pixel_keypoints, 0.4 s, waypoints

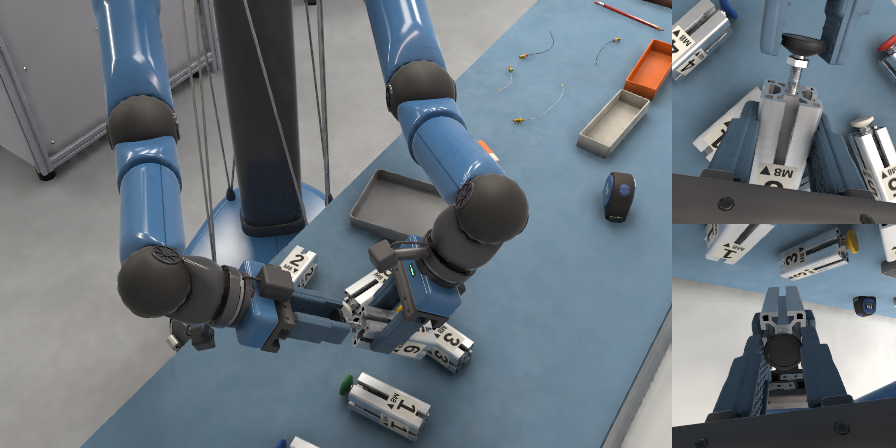R -4 116 863, 85 25 47, -22 -64 74, 29. L 55 129 890, -50 65 58, -15 -72 68, 40. Camera 870, 0 -69 -73

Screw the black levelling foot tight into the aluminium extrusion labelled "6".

R406615499493669520502615479 L597564500538629496547677504
